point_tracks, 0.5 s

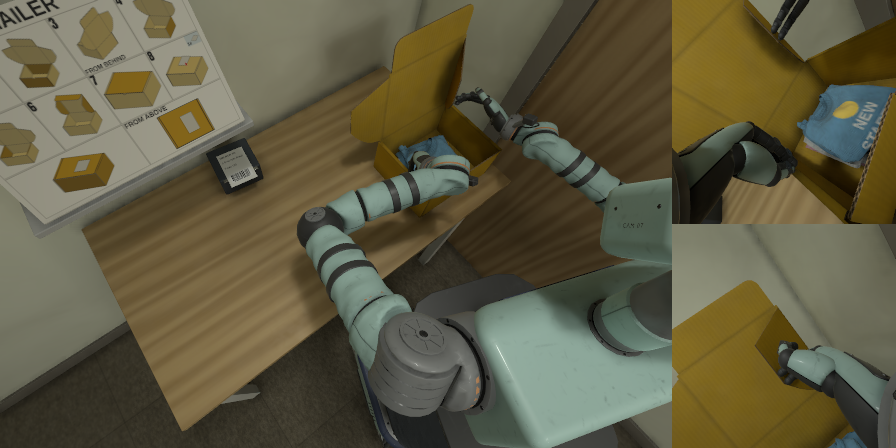R 318 -292 883, -100 0 10, 4 -91 42, 0, tips 40 72 62, 19 69 106, 4 68 105. L 209 -127 910, -7 36 93, 24 91 -33, 0, tips 13 -41 102, 19 -44 105, 4 -41 105. Base. Camera 897, 3 -42 -91
0: (509.7, 106.2, 0.871)
1: (460.8, 110.9, 0.879)
2: (459.9, 104.8, 0.887)
3: (0.040, 0.072, 0.062)
4: (0.019, 0.069, 0.106)
5: (0.004, 0.068, 0.105)
10: (429.6, 149.1, 0.799)
11: (416.0, 177.9, 0.907)
12: (413.6, 171.3, 0.914)
13: (0.013, -0.041, 0.102)
14: (0.019, -0.044, 0.105)
15: (0.004, -0.041, 0.105)
base: (0.000, 0.000, 0.000)

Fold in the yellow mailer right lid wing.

0: (521.9, 110.7, 0.865)
1: (471.7, 111.8, 0.877)
2: (471.5, 105.8, 0.886)
3: (0.041, 0.072, 0.062)
4: (0.016, 0.067, 0.105)
5: (0.004, 0.067, 0.105)
10: (428.8, 149.8, 0.802)
11: (415.3, 178.6, 0.910)
12: (412.9, 171.9, 0.917)
13: (0.014, -0.045, 0.101)
14: (0.017, -0.037, 0.102)
15: (0.004, -0.038, 0.103)
